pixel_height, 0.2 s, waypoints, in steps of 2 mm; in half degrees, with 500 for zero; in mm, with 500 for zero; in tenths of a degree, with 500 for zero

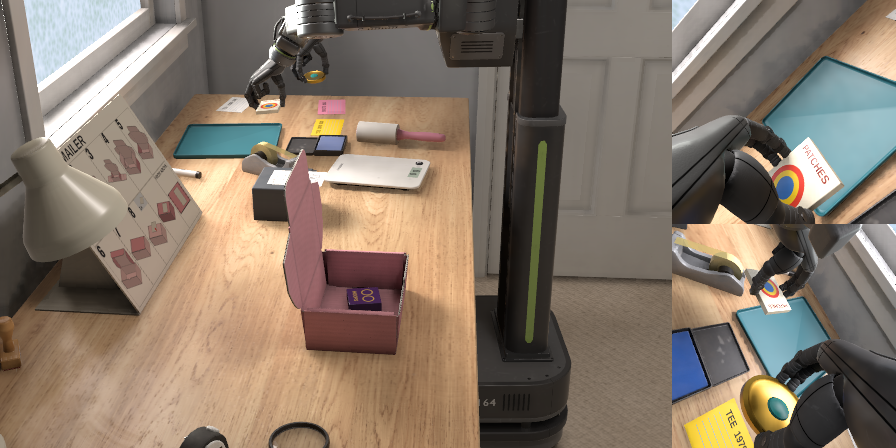R -71 682 2338, 19 98 7, -91 21 -35, 47, tips 12 8 104, 20 67 105, 5 68 105, -9 36 47, -18 35 42. L -178 712 2202, 10 99 -1, 99 -10 -11, 49, tips 12 -7 105, 20 -68 105, 5 -69 105, -9 -34 48, -18 -35 43. Base. Camera 1590, -1 43 90, 100 2 0

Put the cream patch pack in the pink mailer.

R313074454500500500485t502527495i499488498m499488497r500500500l500500500 L292099448498514492485t501471494i499515498m499513497r500499499l500499499 B500500500
